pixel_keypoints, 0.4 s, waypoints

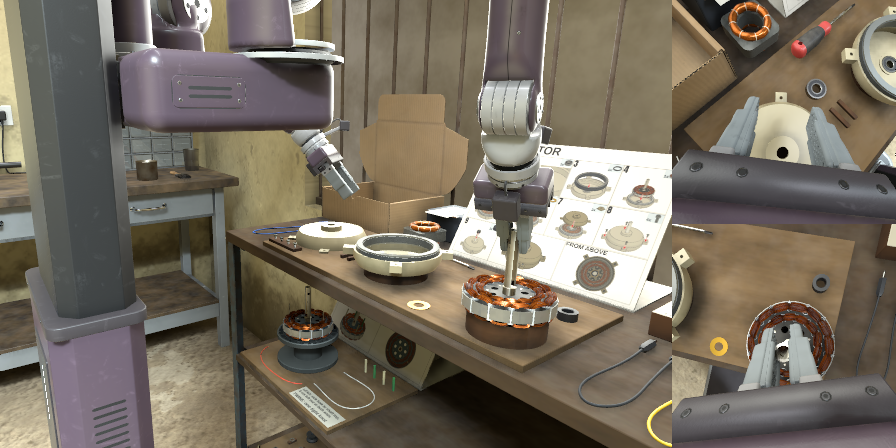R 266 25 737, 25 74 62, 85 14 -51, 16. L 32 -81 1215, 60 80 1, -28 22 -93, 53. Base. Camera 352, 1 -97 -24

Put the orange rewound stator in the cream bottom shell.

R673384495670484489683486500 L483391500508453500516445500 B500500500
